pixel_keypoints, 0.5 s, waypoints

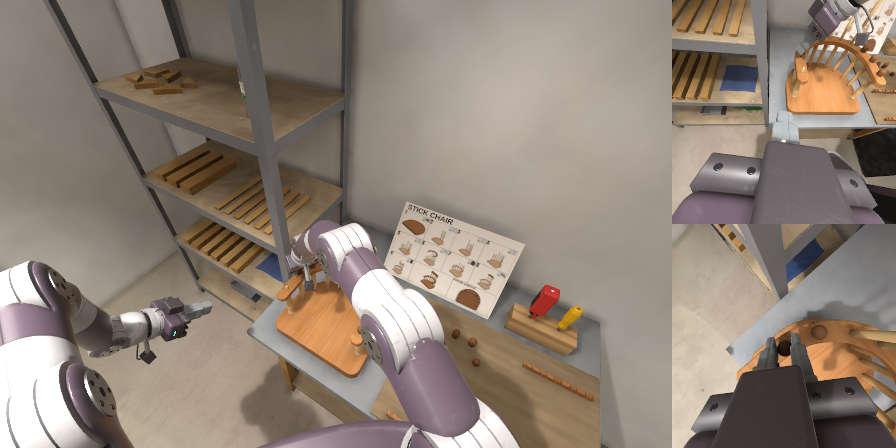R -122 145 987, -20 40 90, 89 -31 34, 21. L -341 220 790, 53 -1 85, 75 48 -46, 0. Base. Camera 1777, 0 -73 -69

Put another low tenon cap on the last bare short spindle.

R466553510459570513465567506 L323643500373628498367619502 B500500500
